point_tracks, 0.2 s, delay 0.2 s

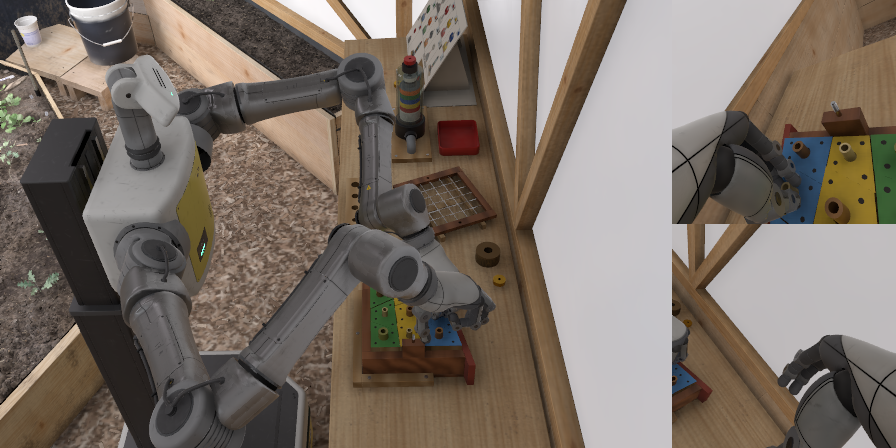R 179 163 1160, 7 72 69, 95 -27 19, 66, tips 12 10 134, 25 92 135, 7 92 135, -11 43 71. L 206 176 1496, 10 74 66, -62 -48 62, 3, tips 17 -39 135, 26 -57 136, 7 -60 136, -11 -45 64. Base. Camera 1268, -7 -72 -69
0: (450.8, 274.4, 1.077)
1: (422.9, 333.2, 1.152)
2: (472.2, 317.4, 1.168)
3: (0.012, 0.010, 0.134)
4: (0.025, 0.092, 0.135)
5: (0.007, 0.092, 0.135)
6: (-0.011, 0.043, 0.071)
10: (435.1, 267.6, 1.417)
11: (431.3, 305.6, 1.504)
12: (439.3, 311.8, 1.489)
13: (0.017, -0.039, 0.135)
14: (0.026, -0.057, 0.136)
15: (0.007, -0.060, 0.136)
16: (-0.011, -0.045, 0.064)
base: (0.000, 0.000, 0.000)

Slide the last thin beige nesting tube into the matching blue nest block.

0: (450.9, 274.7, 1.077)
1: (423.0, 333.5, 1.152)
2: (472.4, 317.7, 1.168)
6: (-0.011, 0.044, 0.071)
10: (435.3, 267.7, 1.417)
11: (432.1, 306.1, 1.503)
12: (439.0, 311.4, 1.491)
13: (0.015, -0.043, 0.133)
14: (0.025, -0.056, 0.135)
15: (0.007, -0.057, 0.135)
